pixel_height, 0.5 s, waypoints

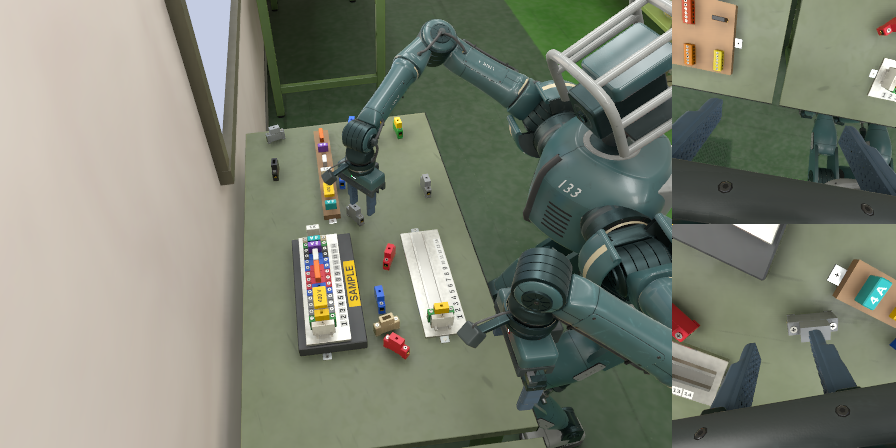R -1 948 945, 0 100 0, -70 0 72, 47. L 209 749 400, 0 100 1, -8 -1 100, 110. Base. Camera 1028, -5 73 68, 100 7 0

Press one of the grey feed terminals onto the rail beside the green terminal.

R354196078500511500500 L511364279499499500500 B500500500
